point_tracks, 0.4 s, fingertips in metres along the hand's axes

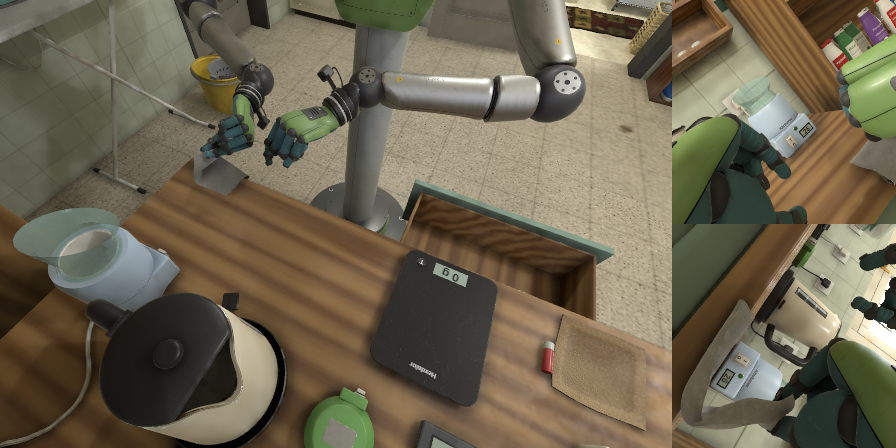R -264 -154 639, -76 57 -30, 65 65 -40, 0, tips 15 40 125, 19 53 126, 7 45 63, -11 43 56, -22 42 51. L -115 -128 615, -49 71 50, 67 -6 74, 15, tips 15 -25 124, 15 -68 125, 6 -43 74, -10 -40 66, -21 -39 60. Camera 1388, 2 -55 -83
0: (256.6, 122.1, 0.675)
1: (206.1, 146.7, 0.643)
2: (210.8, 152.0, 0.635)
3 thumb: (0.015, 0.040, 0.125)
4 index: (0.019, 0.053, 0.126)
5 middle: (0.007, 0.045, 0.063)
6 ring: (-0.011, 0.043, 0.056)
7 little: (-0.022, 0.042, 0.051)
10: (304.5, 105.5, 0.555)
11: (285.0, 160.3, 0.628)
12: (270.8, 158.6, 0.602)
13 thumb: (0.015, -0.025, 0.124)
14 index: (0.015, -0.068, 0.125)
15 middle: (0.006, -0.043, 0.074)
16 ring: (-0.010, -0.040, 0.066)
17 little: (-0.021, -0.039, 0.060)

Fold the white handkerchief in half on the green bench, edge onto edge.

0: (266.3, 133.5, 0.694)
1: (215.5, 152.3, 0.646)
2: (220.6, 159.1, 0.642)
3 thumb: (0.016, 0.054, 0.120)
4 index: (0.019, 0.038, 0.120)
6 ring: (-0.011, 0.044, 0.055)
7 little: (-0.022, 0.042, 0.050)
10: (304.5, 105.8, 0.555)
11: (285.0, 160.5, 0.628)
12: (270.8, 158.8, 0.602)
14 index: (0.014, -0.068, 0.125)
